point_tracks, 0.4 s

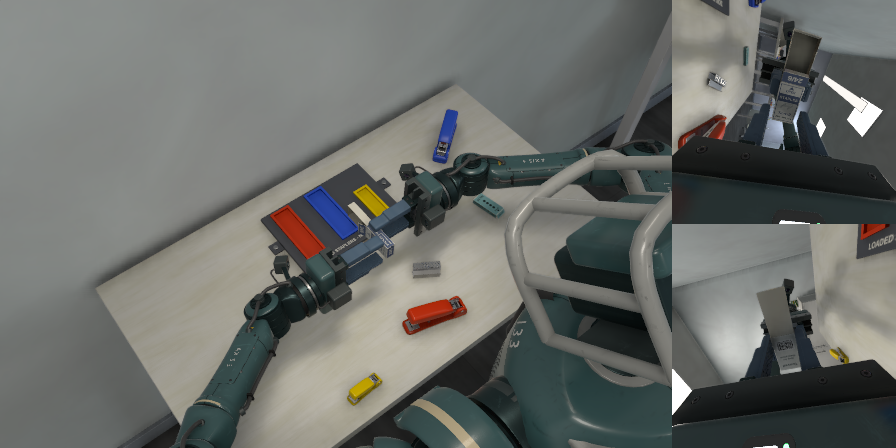R 69 12 1191, -82 48 -32, 1 57 82, 31. L 63 47 1168, 82 -48 32, -2 -59 -81, 39. Base. Camera 1124, -1 -58 -81
0: (431.0, 196.6, 1.230)
1: (376.6, 221.3, 1.171)
2: (375.6, 238.2, 1.212)
10: (313.3, 288.0, 1.129)
11: (373.6, 241.3, 1.144)
12: (372.9, 261.1, 1.192)
base: (0.000, 0.000, 0.000)

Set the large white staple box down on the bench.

0: (431.0, 196.5, 1.230)
1: (376.7, 221.4, 1.171)
2: (375.6, 238.0, 1.212)
10: (322.5, 282.3, 1.134)
11: (382.4, 235.8, 1.150)
12: (381.3, 255.8, 1.197)
